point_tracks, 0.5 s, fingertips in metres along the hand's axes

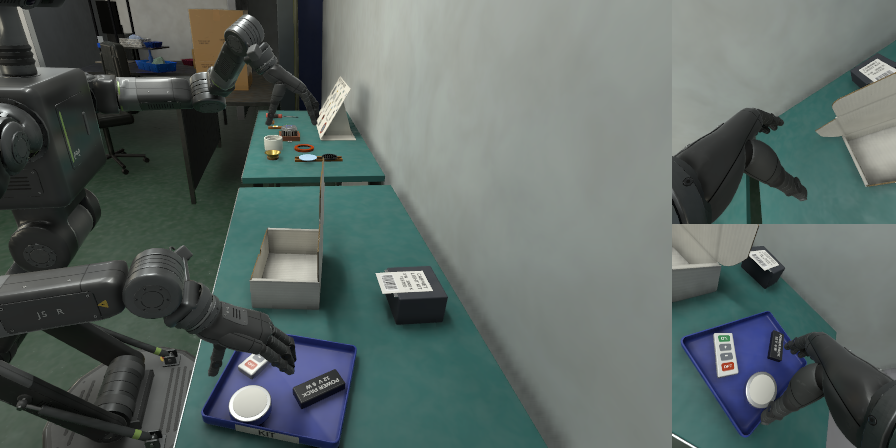R -139 227 637, -2 87 50, 97 -10 22, 96, tips 15 -12 123, 21 106 124, 4 106 125, -13 107 122, -28 104 102. L -114 -268 1010, -3 88 48, -98 7 -19, 96, tips 15 12 123, 21 -106 124, 4 -106 125, -13 -107 122, -28 -104 102. Base. Camera 616, 3 -88 -48
0: (242.6, 305.7, 0.577)
1: (213.1, 368.5, 0.624)
2: (285.5, 355.5, 0.649)
3 thumb: (0.015, -0.012, 0.123)
4 index: (0.021, 0.106, 0.124)
5 middle: (0.004, 0.106, 0.125)
6 ring: (-0.013, 0.107, 0.122)
7 little: (-0.028, 0.104, 0.102)
10: (289.8, 70.2, 0.952)
11: (268.2, 120.0, 0.999)
12: (313.1, 119.1, 1.021)
13 thumb: (0.015, 0.012, 0.123)
14 index: (0.021, -0.106, 0.124)
15 middle: (0.004, -0.106, 0.125)
16 ring: (-0.013, -0.107, 0.122)
17 little: (-0.028, -0.104, 0.102)
base: (0.000, 0.000, 0.000)

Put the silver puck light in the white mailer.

0: (239.8, 322.5, 0.590)
1: (209.8, 383.5, 0.635)
2: (281.2, 370.4, 0.661)
10: (289.7, 70.2, 0.952)
11: (268.2, 120.0, 0.999)
12: (313.1, 119.1, 1.021)
